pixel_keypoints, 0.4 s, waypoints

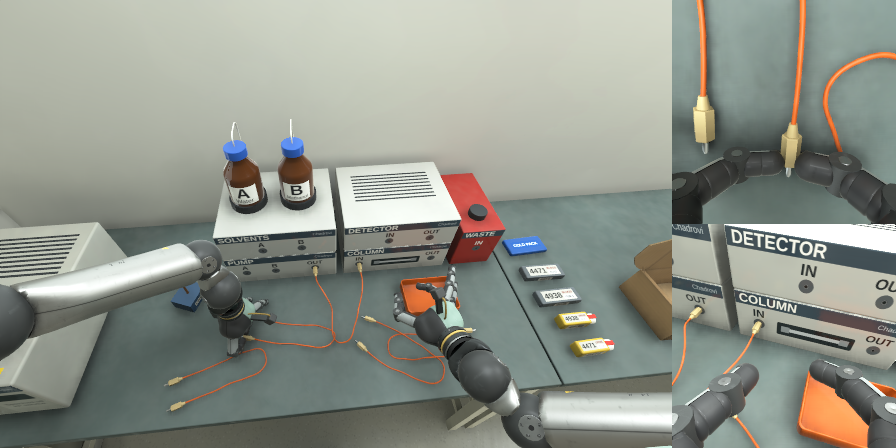R 167 155 711, -29 -37 88, 91 -38 14, 37, tips 0 -28 145, 23 103 129, 0 26 146, -23 103 129. L -230 285 808, 0 67 75, -17 73 -66, 6, tips 0 16 128, 23 -97 133, 0 -8 130, -23 -97 134. Base. Camera 799, 0 -66 -75

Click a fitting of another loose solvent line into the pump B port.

R604655500563608501583595499t500500500i500501500m500500500r500500500 L395626475405665481408654475t500495499i500508505m500507497r500507505 B500500500
